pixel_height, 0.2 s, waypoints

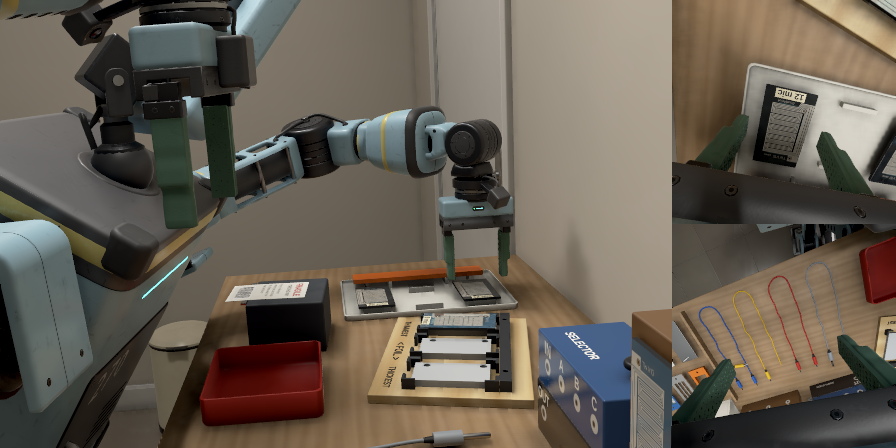R -104 84 538, 0 100 0, 9 0 100, 110. L 208 332 1149, 0 100 0, -100 0 -2, 74. Base. Camera 385, -1 20 98, 100 7 0

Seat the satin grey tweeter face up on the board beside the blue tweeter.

L475277038500500500500
